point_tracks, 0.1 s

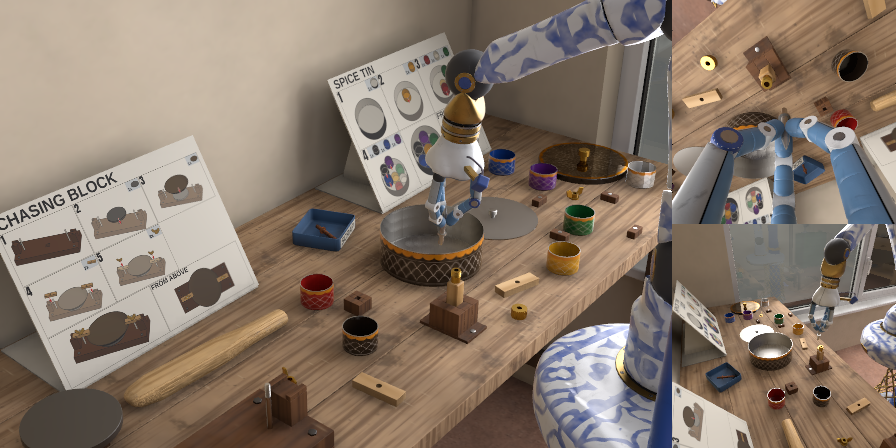R 177 -12 1547, -9 84 54, -97 -18 13, 2, tips 0 -8 146, 9 5 146, -7 4 146. Base. Camera 941, -1 -88 -48
0: (455.5, 150.9, 1.482)
1: (450.5, 216.8, 1.545)
2: (437.3, 214.3, 1.548)
3: (0.000, -0.008, 0.146)
4: (0.009, 0.005, 0.146)
5: (-0.007, 0.004, 0.146)
base: (0.000, 0.000, 0.000)

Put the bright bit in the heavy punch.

0: (461.5, 156.3, 1.486)
1: (463.9, 223.9, 1.543)
2: (448.1, 222.7, 1.546)
3: (0.000, 0.006, 0.137)
4: (-0.010, -0.007, 0.133)
5: (0.013, -0.006, 0.133)
